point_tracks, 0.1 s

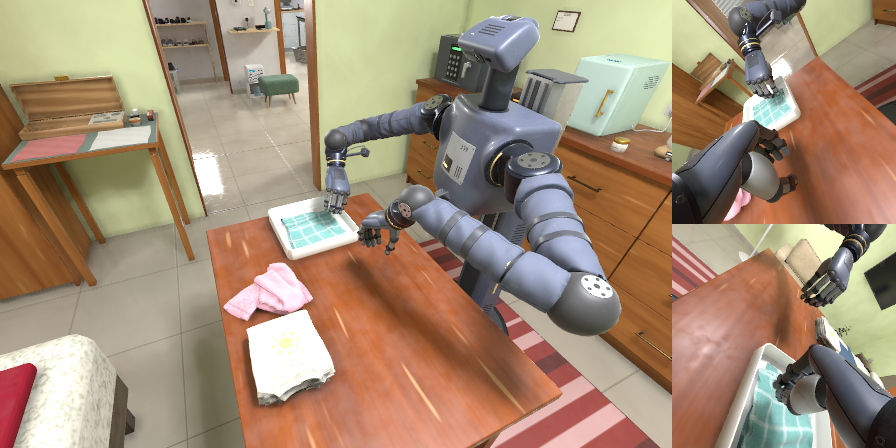R 6 -47 1067, -17 83 52, 25 55 -80, 0, tips 13 42 123, 23 51 126, 3 51 125, -13 52 122, -27 54 110. L 121 56 853, 0 80 60, 52 51 -68, 28, tips 15 -25 124, 21 -68 125, 4 -68 125, -12 -69 121, -28 -70 109. Base. Camera 679, 0 -80 -60
0: (343.7, 175.0, 1.004)
1: (336.1, 206.9, 1.075)
2: (337.7, 210.1, 1.059)
3: (0.013, 0.042, 0.123)
4: (0.023, 0.051, 0.126)
5: (0.003, 0.051, 0.125)
6: (-0.013, 0.052, 0.122)
7: (-0.027, 0.054, 0.110)
10: (385.4, 206.1, 0.781)
11: (387.1, 249.6, 0.837)
12: (375.6, 239.4, 0.870)
13: (0.015, -0.025, 0.124)
14: (0.021, -0.068, 0.125)
15: (0.004, -0.068, 0.125)
16: (-0.012, -0.069, 0.121)
17: (-0.028, -0.070, 0.109)
base: (0.000, 0.000, 0.000)

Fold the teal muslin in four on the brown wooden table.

0: (343.5, 177.5, 1.003)
1: (335.3, 207.0, 1.086)
2: (339.4, 214.9, 1.047)
3: (0.013, 0.020, 0.123)
4: (0.024, 0.073, 0.127)
5: (0.002, 0.071, 0.125)
6: (-0.013, 0.071, 0.123)
7: (-0.028, 0.070, 0.110)
10: (385.4, 206.2, 0.781)
11: (387.1, 249.7, 0.837)
12: (375.6, 239.4, 0.870)
17: (-0.028, -0.071, 0.109)
